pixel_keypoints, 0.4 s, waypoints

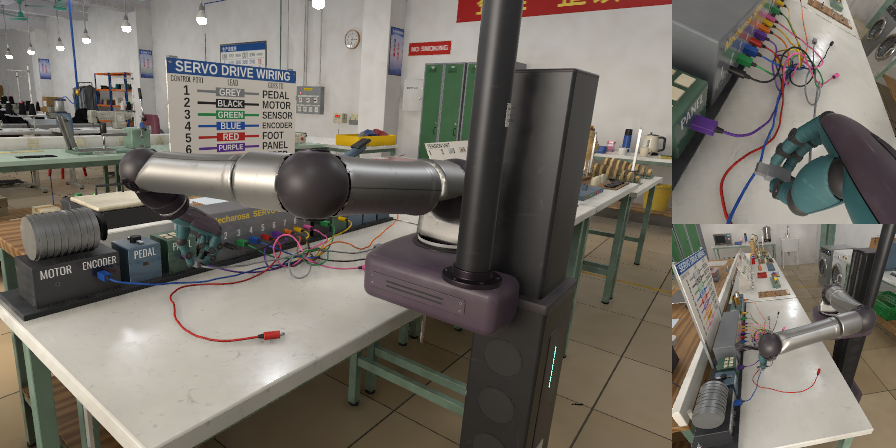R -290 72 976, -16 91 39, 76 -14 63, 11, tips 13 34 124, 24 59 125, 6 62 125, -10 43 56, -22 42 51. Base. Camera 403, 4 -97 -25

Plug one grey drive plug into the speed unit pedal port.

R339482468332565469341562464t505515495i498491497m500491497r500500500l500500500
